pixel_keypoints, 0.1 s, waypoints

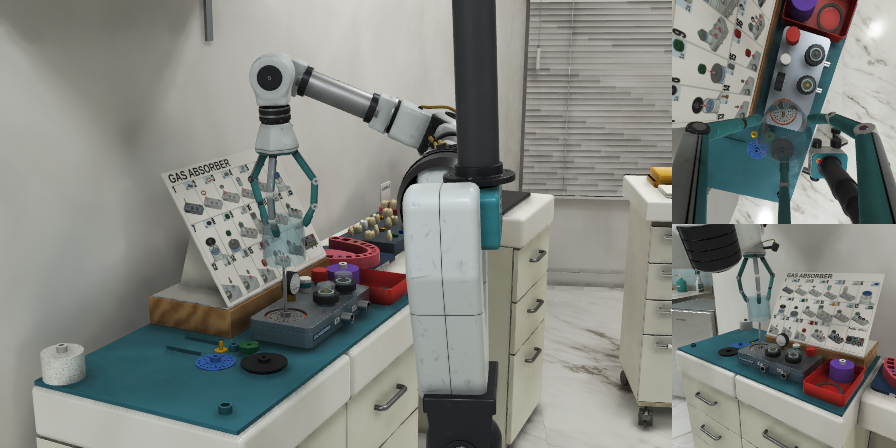R -105 0 1737, 4 95 31, 75 17 -64, 77, tips 0 -43 199, 40 24 200, -39 23 199. Base. Camera 665, -1 -97 -24

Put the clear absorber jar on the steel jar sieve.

R442433505431515502461527507t500521496i471484494m528485494 B500499500
